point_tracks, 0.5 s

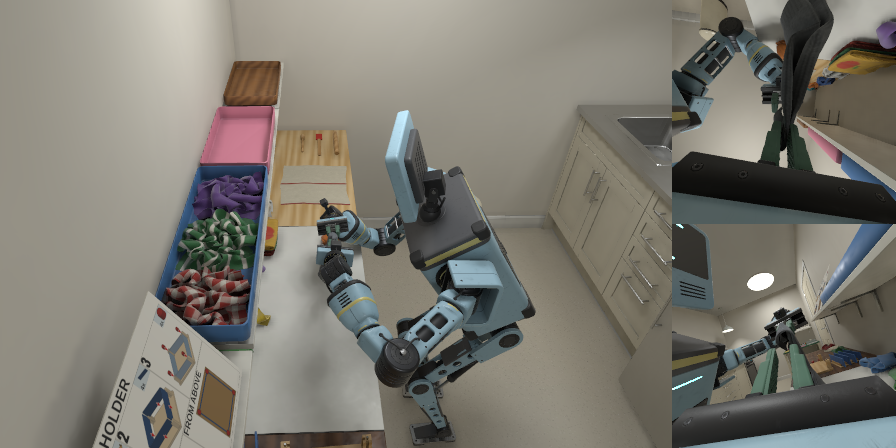R -9 35 1691, 4 29 -96, -99 14 0, 18. L -9 64 1600, -5 -36 93, -99 -9 -9, 10. Base. Camera 1348, 2 -78 -62
0: (331.4, 222.9, 1.806)
1: (337.9, 232.3, 1.691)
2: (327.1, 233.8, 1.691)
10: (334.0, 258.2, 1.488)
11: (327.7, 242.1, 1.599)
12: (336.9, 243.0, 1.601)
base: (0.000, 0.000, 0.000)

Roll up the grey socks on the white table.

0: (330.8, 221.8, 1.810)
1: (337.2, 229.4, 1.693)
2: (326.2, 235.4, 1.698)
10: (334.4, 260.3, 1.492)
11: (328.5, 241.9, 1.600)
12: (336.2, 245.5, 1.606)
